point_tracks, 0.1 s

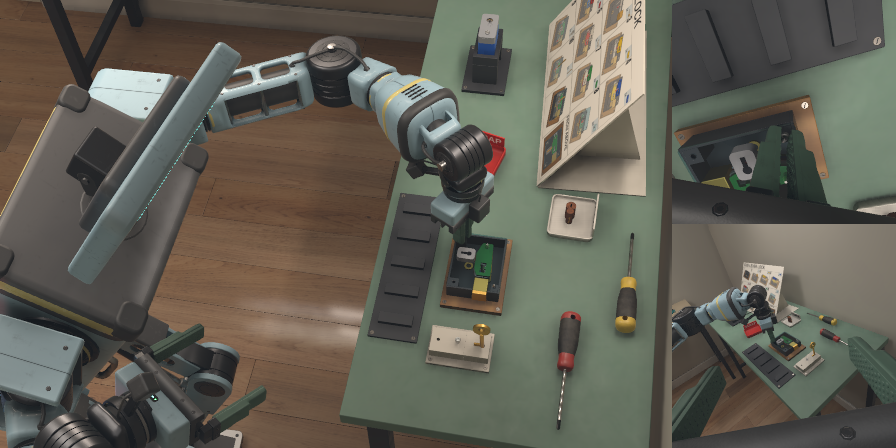R -135 171 1254, 73 -40 56, 67 56 -48, 110. L 217 16 1775, 9 60 79, 66 -63 40, 8. Base. Camera 2355, -9 -58 -81
0: (141.1, 413.5, 1.187)
1: (190.9, 331.1, 1.285)
2: (257.8, 398.7, 1.223)
10: (461.6, 188.0, 1.680)
11: (466.2, 227.1, 1.780)
12: (456.3, 237.3, 1.769)
base: (0.000, 0.000, 0.000)

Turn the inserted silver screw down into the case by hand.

0: (141.1, 413.5, 1.187)
1: (191.0, 331.1, 1.285)
2: (257.8, 398.6, 1.223)
10: (461.6, 188.0, 1.680)
11: (464.9, 228.5, 1.779)
12: (457.7, 235.9, 1.771)
